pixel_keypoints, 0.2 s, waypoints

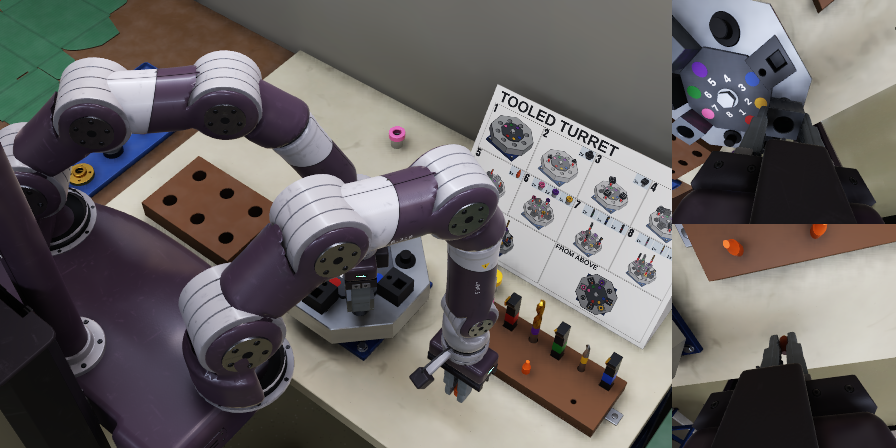R 194 260 1450, 3 63 77, 77 48 -42, 12. L 38 109 1492, 4 63 77, 9 77 -63, 44. Base. Camera 1362, -4 -63 -77

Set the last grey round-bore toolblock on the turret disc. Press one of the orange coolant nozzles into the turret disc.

R626682500613736499627749501 L521533502524619505520581500 B500500500
